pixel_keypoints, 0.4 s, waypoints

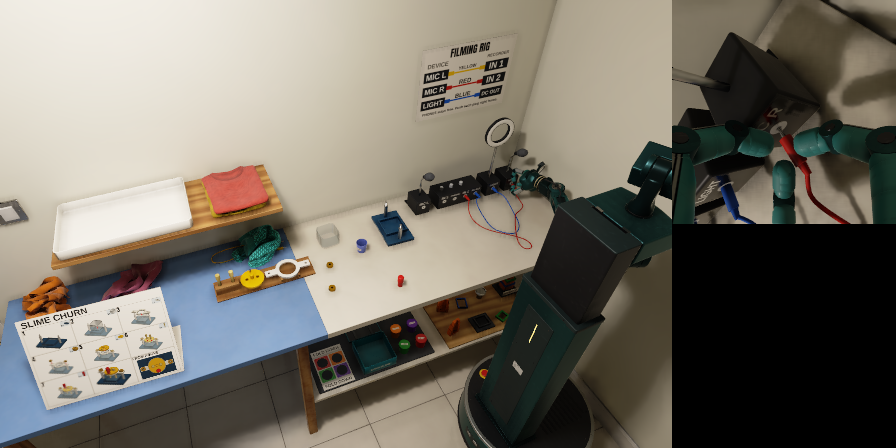R 824 -185 2158, -28 6 96, 38 92 6, 19, tips 0 -18 137, 15 9 137, -15 9 137. Base. Camera 2196, -2 -73 -68

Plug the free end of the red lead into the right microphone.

R693442495676435495677448497t500500500i500500500m500500500 B500500500
